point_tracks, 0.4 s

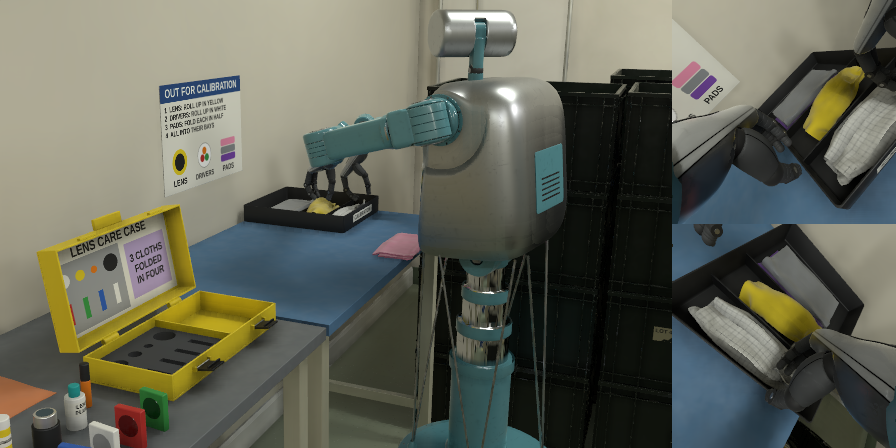R 82 -99 2535, 42 91 5, -81 35 46, 34, tips 15 22 124, 21 71 126, 4 72 125. L -41 -87 2367, 5 94 32, 82 15 -56, 30, tips 15 -25 124, 21 -69 125, 4 -70 125. Base. Camera 1462, 1 -97 -26
0: (344.8, 159.0, 2.529)
1: (367.3, 189.5, 2.523)
2: (353.4, 195.7, 2.548)
3: (0.015, 0.022, 0.124)
4: (0.021, 0.071, 0.126)
5: (0.004, 0.072, 0.125)
10: (319.3, 155.9, 2.328)
11: (328.1, 195.4, 2.353)
12: (314.9, 193.3, 2.381)
13: (0.015, -0.025, 0.124)
14: (0.021, -0.069, 0.125)
15: (0.004, -0.070, 0.125)
base: (0.000, 0.000, 0.000)

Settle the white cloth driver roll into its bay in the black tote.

0: (345.6, 152.9, 2.530)
1: (364.4, 185.8, 2.531)
2: (350.4, 190.0, 2.555)
3: (0.015, 0.023, 0.124)
4: (0.021, 0.070, 0.126)
5: (0.004, 0.071, 0.125)
13: (0.015, -0.024, 0.124)
14: (0.021, -0.070, 0.125)
